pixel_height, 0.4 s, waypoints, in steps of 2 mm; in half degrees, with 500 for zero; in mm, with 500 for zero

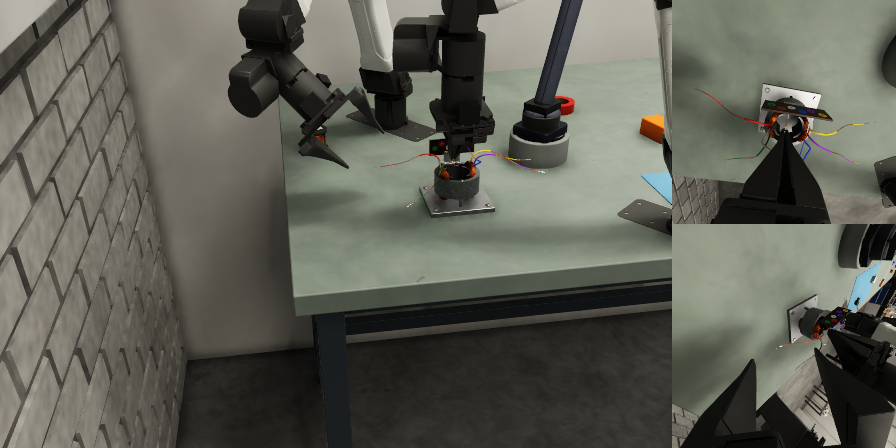R 14 460 1011, 67 71 -23, 74 -64 18, 75. L 154 463 979, 0 100 2, 100 -1 8, 1. Camera 1400, -3 51 86, 100 5 0

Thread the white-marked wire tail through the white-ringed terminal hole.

R360145470500500500500 L452149468501499500499
